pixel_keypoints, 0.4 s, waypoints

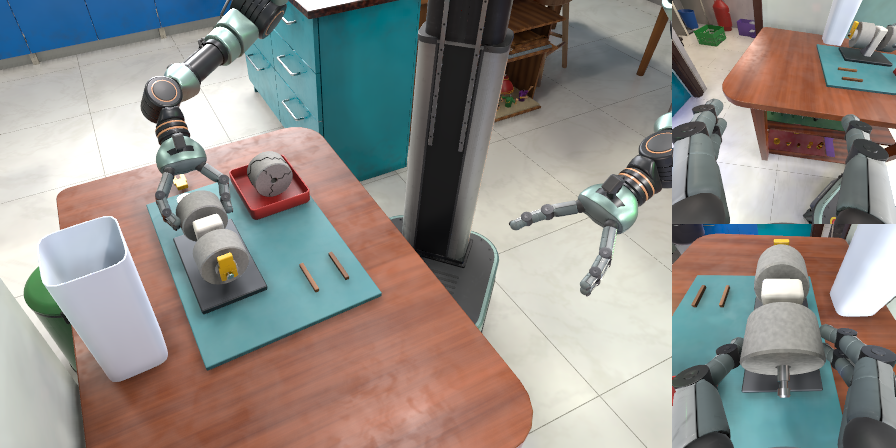R -249 -20 955, 36 92 -16, -89 28 -36, 79, tips 0 -51 146, 12 46 146, -12 46 147. L 344 45 827, -78 63 0, -50 -62 60, 126, tips 0 75 145, 12 -74 147, -12 -74 147. Base. Camera 731, -3 -72 -69

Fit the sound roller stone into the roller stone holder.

R344395500395469503333495497t500493500i500510500m500511500 L772469500 B500500501
